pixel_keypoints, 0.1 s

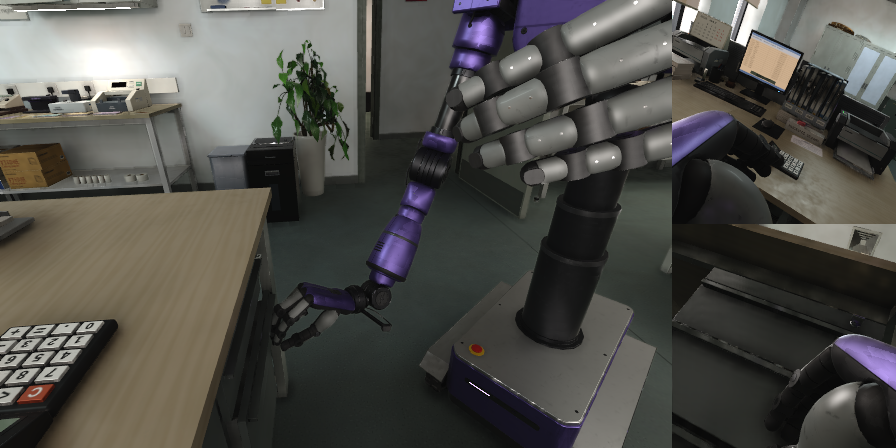R -155 335 968, -73 66 -16, -53 -70 -48, 17, tips 26 60 218, 41 103 219, 11 104 219, -17 71 116, -38 68 104. L 198 -134 363, -61 19 77, 73 -26 64, 168, tips 26 18 216, 37 -182 218, 7 -183 219, -22 -184 213, -49 -181 180. Camera 1141, -3 -90 -44

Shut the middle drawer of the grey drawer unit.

R470627497444677501435665497t500500500i500501500m500503502r500500499l500501500 L829212500707313500640319501
